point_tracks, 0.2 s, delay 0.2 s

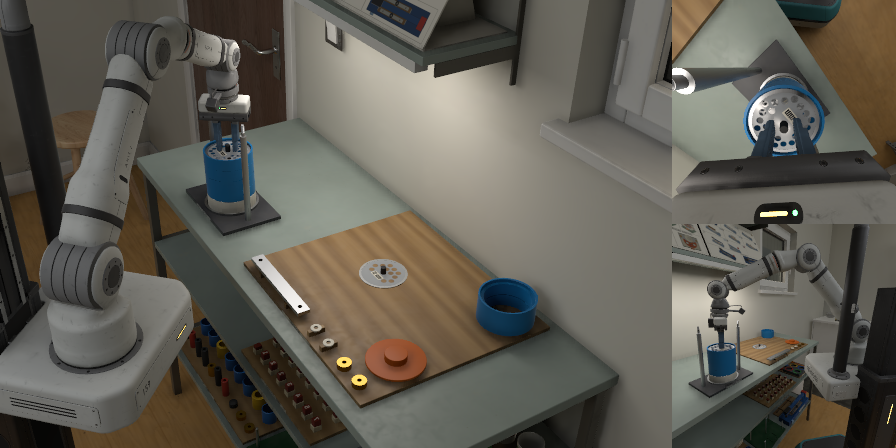R -254 -184 1990, 0 84 55, -100 -5 6, 26. Base. Camera 1099, 0 -84 -54
0: (223.0, 97.2, 1.925)
1: (236.2, 144.6, 1.989)
2: (216.8, 143.9, 1.992)
base: (0.000, 0.000, 0.000)

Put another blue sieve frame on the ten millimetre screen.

0: (222.9, 90.5, 1.915)
1: (236.6, 138.4, 1.979)
2: (216.2, 137.6, 1.982)
